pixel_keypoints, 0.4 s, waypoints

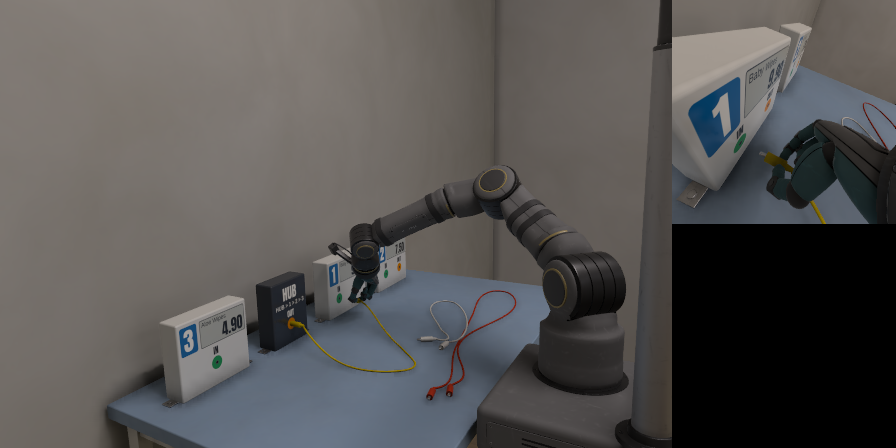R 53 199 1358, -37 88 30, 64 1 77, 3, tips 15 27 91, 16 47 92, 6 38 54. Base. Camera 489, -5 -98 -18

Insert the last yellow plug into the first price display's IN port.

R539556508518617508522616504t501505499i501496498m500500499 B500500500
